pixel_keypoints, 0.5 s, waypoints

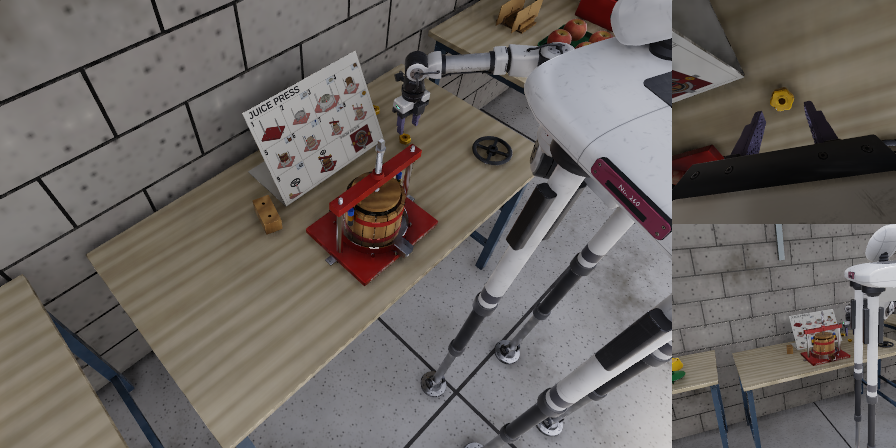R 231 -317 1482, 1 58 82, 79 -51 34, 54. Base. Camera 1806, 0 -59 -81

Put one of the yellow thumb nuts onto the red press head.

R572328531559378529576363529 B500500500
